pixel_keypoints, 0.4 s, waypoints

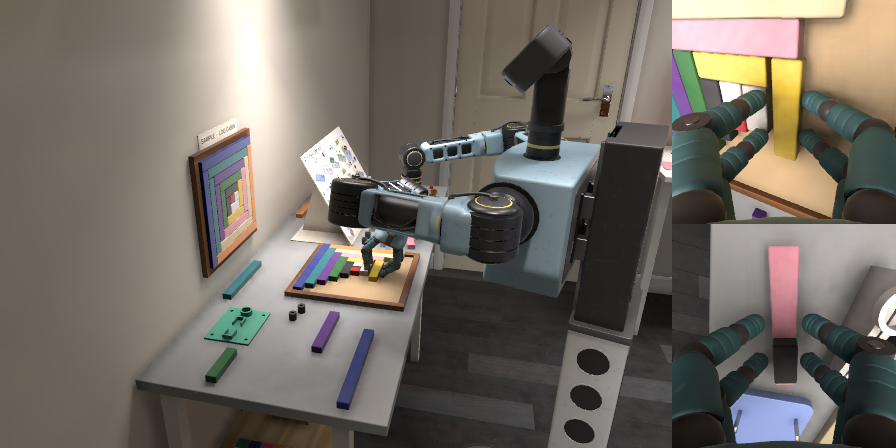R 220 9 1625, 1 93 38, -100 1 1, 28, tips 19 -22 131, 19 22 131, -19 22 131, -19 -22 131. L 108 111 1413, -33 83 45, 90 42 -10, 27, tips 18 22 131, 19 -21 131, -19 -21 131, -19 22 131. Base. Camera 675, -1 -92 -38

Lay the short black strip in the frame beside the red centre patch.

R573447500577503500565503500t500501500i500500500m500500500r500501500 L555503500548566500529554500t500500500i500500500m500500500r500500500 B500500500
